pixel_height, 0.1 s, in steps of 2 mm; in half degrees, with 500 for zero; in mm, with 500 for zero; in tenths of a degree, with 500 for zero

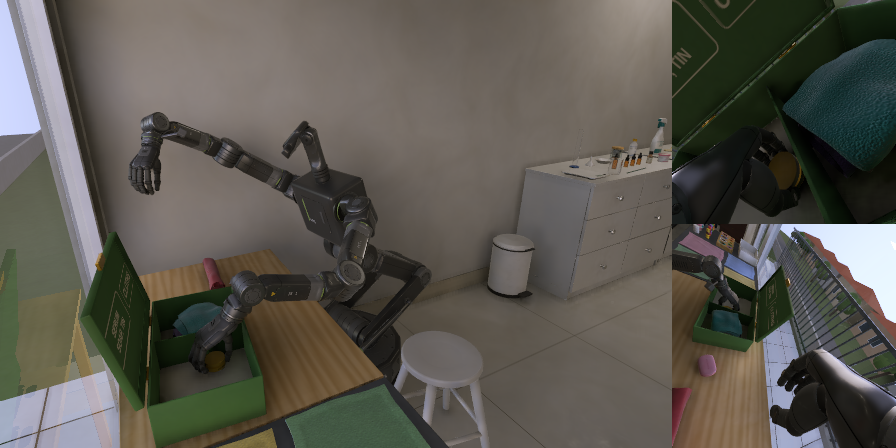R -605 345 1274, 0 100 0, -10 0 -100, 28, tips 15 26 124, 21 68 126, 4 68 125, -13 69 122, -28 71 109. L -323 690 848, 2 100 0, 93 -2 38, 45, tips 16 -18 124, 21 -78 125, 4 -78 125, -13 -73 122, -28 -75 109. Base. Camera 1419, -1 35 94, 100 1 0

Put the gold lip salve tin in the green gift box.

R152188537500500500501t500500500i500500500m500500500r500500500l500500500 L214360363500500501486t500487498i499509499m500504500r500500500l500500500 B500500500
